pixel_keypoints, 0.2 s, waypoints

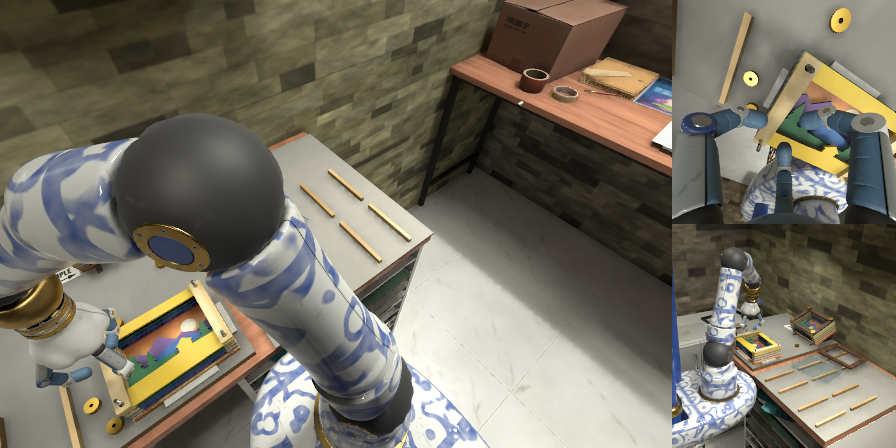R -369 225 531, -1 69 72, 79 -44 43, 39, tips 0 -28 133, 23 14 133, -23 14 133. Base. Camera 663, 0 -64 -77

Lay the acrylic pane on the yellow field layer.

R228653493249723492292686496t500500500i500500500m499500500 B500500500
